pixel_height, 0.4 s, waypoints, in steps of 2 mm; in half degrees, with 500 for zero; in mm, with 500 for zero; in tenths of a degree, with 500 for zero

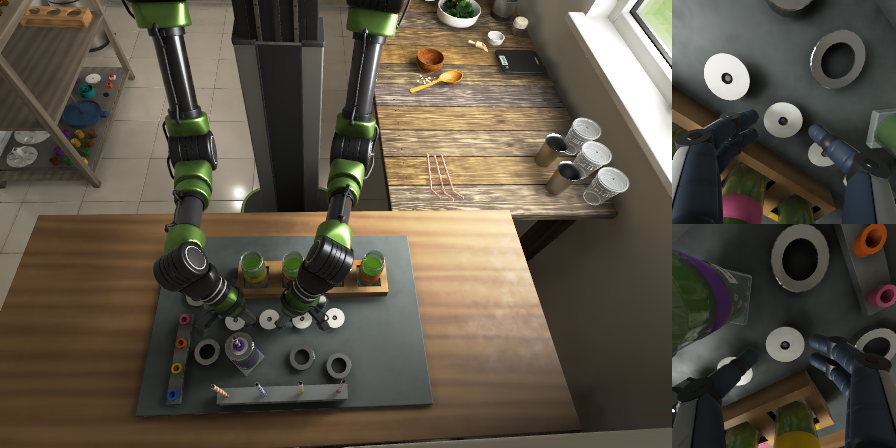R -185 901 267, 0 100 0, -92 0 39, 55, tips 0 -36 145, 12 36 147, -12 36 146. L -27 901 274, 0 100 0, -79 0 -61, 55, tips 0 36 146, 12 -36 146, -12 -35 146. Base. Camera 1808, 5 86 51, 100 -6 0

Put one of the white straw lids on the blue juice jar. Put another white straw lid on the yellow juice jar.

R235319443500501499499t500500500i500500500m500500500 L301317444499500500499t500500500i500500500m500500500 B500500500
